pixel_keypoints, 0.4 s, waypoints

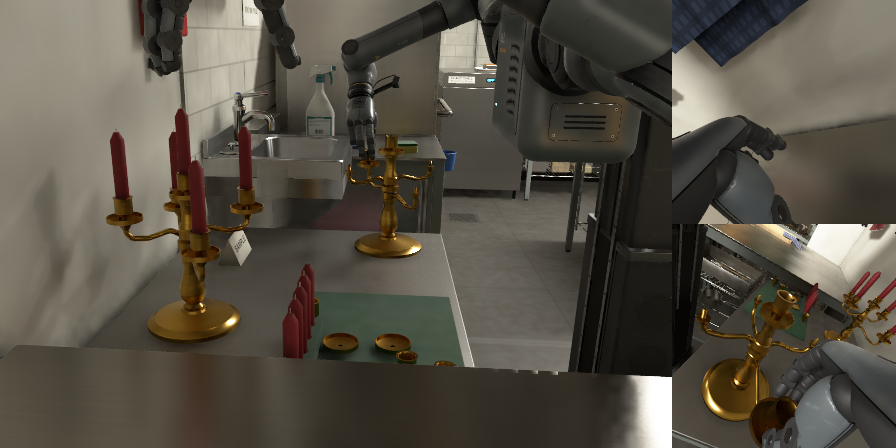R 83 -177 1504, 13 96 26, -21 29 -93, 34, tips 16 21 124, 26 72 125, 6 73 124, -13 40 63. L -94 -147 536, -1 95 30, 86 -15 49, 96, tips 17 13 122, 29 -106 123, 6 -107 125, -18 -107 121. Base. Camera 1280, 1 -95 -30

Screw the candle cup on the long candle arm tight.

R528318491525388500541394502t500500500i500500500m500500500r500500503 L386089500 B500500500
